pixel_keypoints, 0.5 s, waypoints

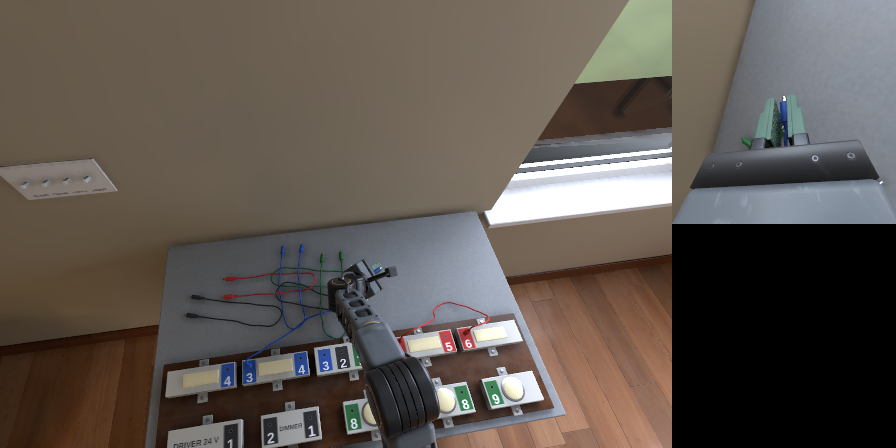R 114 136 1035, 53 -20 82, 53 84 -14, 11. Base. Camera 1003, 2 -55 -84

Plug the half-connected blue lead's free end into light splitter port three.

R509620408525594426524605433 B500500500
